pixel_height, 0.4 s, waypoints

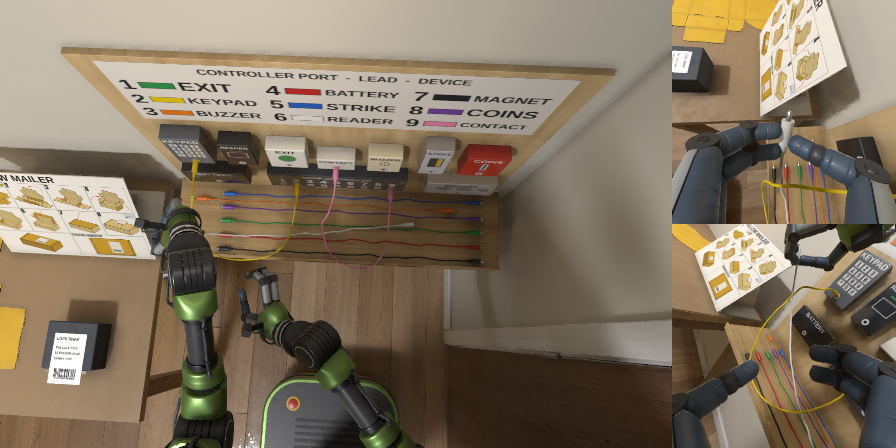R -221 1095 118, -59 21 78, 47 -70 54, 48, tips 0 -33 130, 12 32 131, -12 32 131. L -385 1016 221, -61 77 19, 20 -9 98, 5, tips 0 13 129, 12 -10 131, -12 -9 131. Base. Camera 1268, -2 98 22, 100 2 0

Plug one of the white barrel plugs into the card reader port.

R244280173500500500501t500500500i500501500m500500500 L144223339511499519495t500496498i500504498m500502499 B501500500
